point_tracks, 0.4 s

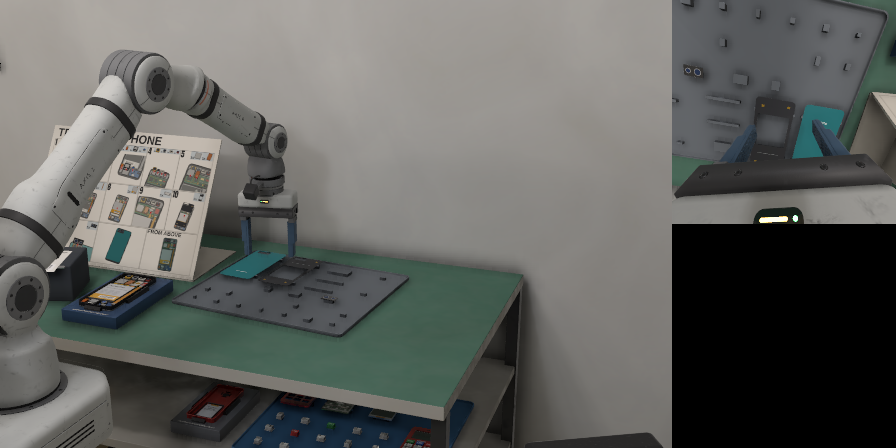R -133 50 1977, 2 95 30, -98 -4 20, 80. Base. Camera 1539, -1 -95 -31
0: (266.6, 190.7, 1.940)
1: (293.0, 249.2, 1.967)
2: (245.2, 246.8, 1.986)
base: (0.000, 0.000, 0.000)

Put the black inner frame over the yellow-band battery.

0: (288.0, 195.8, 1.978)
1: (310.8, 255.3, 1.995)
2: (268.3, 248.2, 2.037)
